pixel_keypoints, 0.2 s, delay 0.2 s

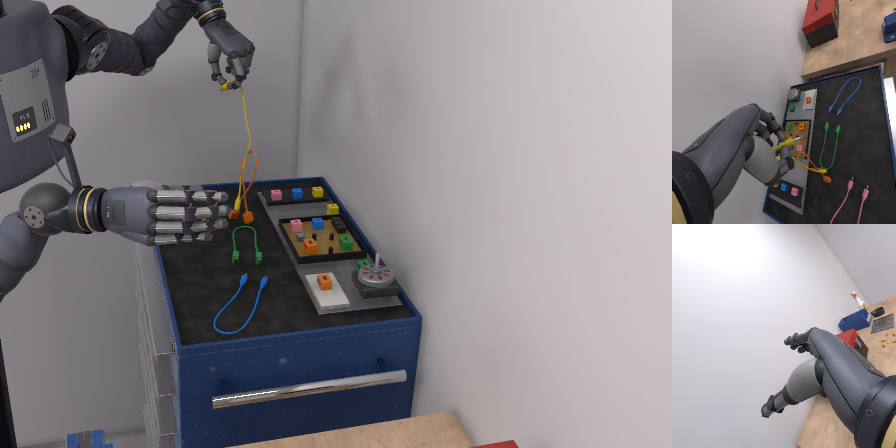R -175 -37 1084, 91 -10 41, 42 16 -89, 96, tips 15 -12 123, 21 106 124, 4 106 125, -13 107 122, -28 104 102. L -220 -277 1651, -3 90 44, -79 -30 54, 0, tips 18 -35 107, 19 -55 109, 6 -45 63, -10 -42 56, -22 -42 51. Base. Camera 841, 6 -89 -45

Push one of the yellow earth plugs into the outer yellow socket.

R280469500 L387198488386286487391288489t503477484i505522482m500500501r500501500l501501501 B500500500
